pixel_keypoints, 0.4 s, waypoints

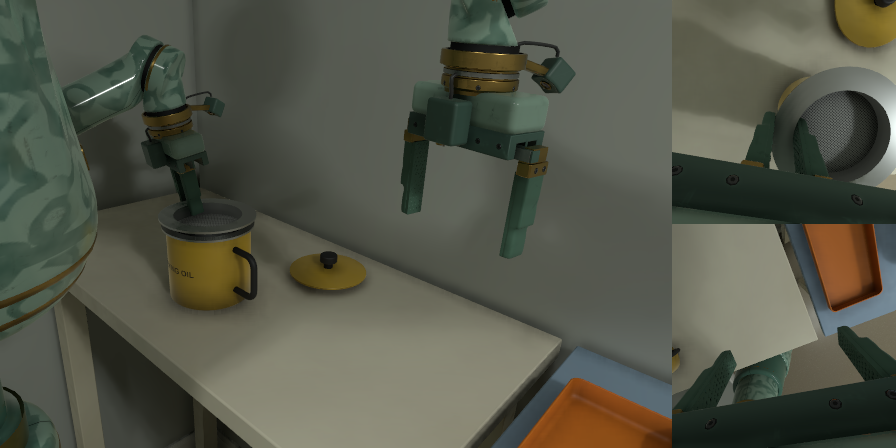R 114 -4 488, -6 93 37, 61 33 -73, 110. L -227 -32 821, 11 88 47, 61 31 -73, 20. Base. Camera 417, 6 -93 -37

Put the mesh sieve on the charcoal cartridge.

L337370505359480514354475496 B500500500
